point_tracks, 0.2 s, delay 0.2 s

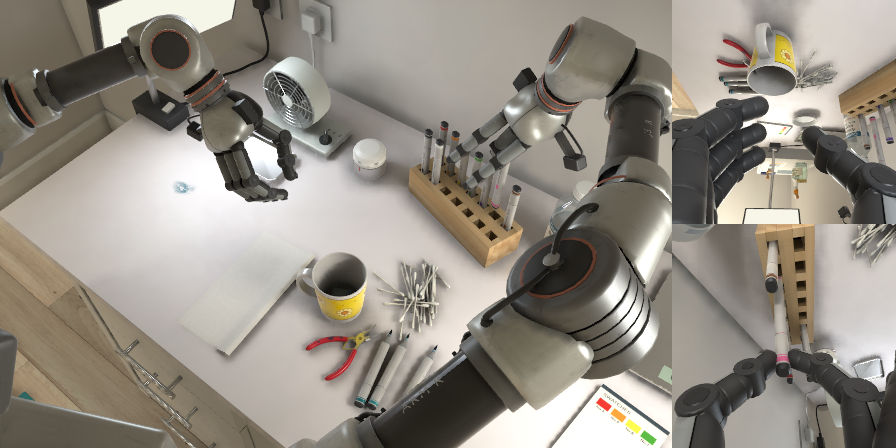R 261 -114 965, -15 35 93, -87 40 -29, 4, tips 0 -13 144, 23 90 140, 0 9 146, -23 90 140. L -83 -61 927, 55 72 42, 53 -69 49, 27, tips 0 23 145, 23 -21 146, 0 -22 146, -23 -22 146. Base. Camera 910, -4 -63 -78
0: (544.3, 106.4, 0.854)
1: (514.9, 144.5, 0.969)
2: (502.1, 150.5, 0.962)
3: (0.000, -0.013, 0.144)
4: (0.023, 0.090, 0.140)
5: (0.000, 0.009, 0.146)
6: (-0.023, 0.090, 0.140)
10: (225.4, 114.8, 0.877)
11: (286.7, 169.8, 0.939)
12: (268.0, 191.3, 0.916)
13: (0.000, 0.023, 0.145)
14: (0.023, -0.021, 0.146)
15: (0.000, -0.022, 0.146)
16: (-0.023, -0.022, 0.146)
base: (0.000, 0.000, 0.000)

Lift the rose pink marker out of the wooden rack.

0: (515.1, 131.2, 0.823)
1: (467.6, 153.4, 0.937)
2: (457.9, 159.2, 0.928)
3: (0.000, 0.010, 0.132)
4: (0.023, 0.085, 0.142)
5: (0.000, -0.025, 0.124)
6: (-0.023, 0.085, 0.142)
10: (225.6, 114.8, 0.877)
11: (286.7, 170.0, 0.939)
12: (268.3, 191.3, 0.916)
14: (0.023, -0.021, 0.147)
15: (0.000, -0.021, 0.147)
16: (-0.023, -0.021, 0.147)
